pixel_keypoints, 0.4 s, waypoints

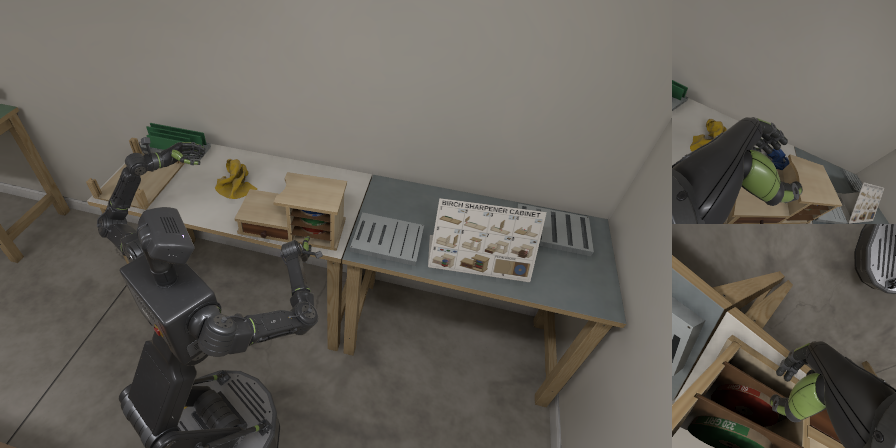R -120 80 1960, 21 -55 81, -6 82 58, 28, tips 15 25 125, 24 68 125, 6 68 125, -10 40 66, -21 39 59. L -517 -257 1739, 96 21 18, -3 72 -69, 60, tips 15 -10 124, 21 -85 126, 4 -84 126, -13 -85 122, -28 -87 109. Base. Camera 1528, 1 -70 -71

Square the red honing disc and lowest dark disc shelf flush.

R468538523475509524475519520t500500500i500499500m500500500r500500500l501500499 L331386500361408498366387502t500500500m500499500r500500500l500500500 B500500500
